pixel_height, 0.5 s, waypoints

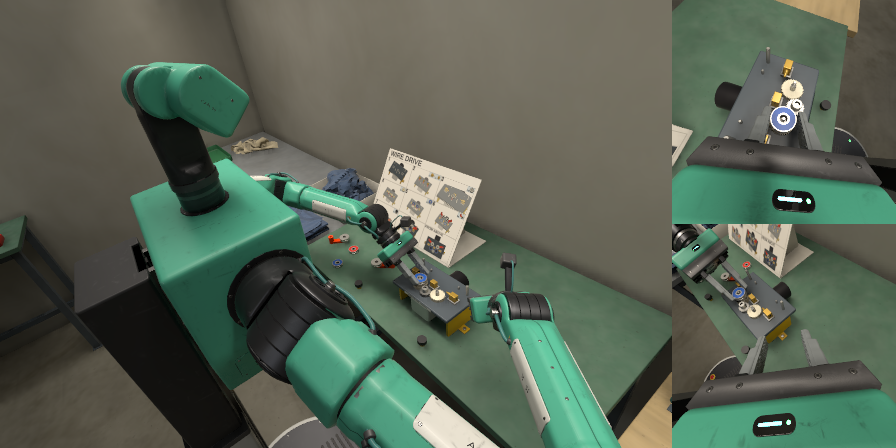R 221 654 567, 0 66 75, 100 0 0, 50. L 104 730 758, 50 68 -53, -73 0 -69, 38. Base. Camera 851, -10 56 82, 98 18 0

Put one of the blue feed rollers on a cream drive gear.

L418277112500501500491 B500500500
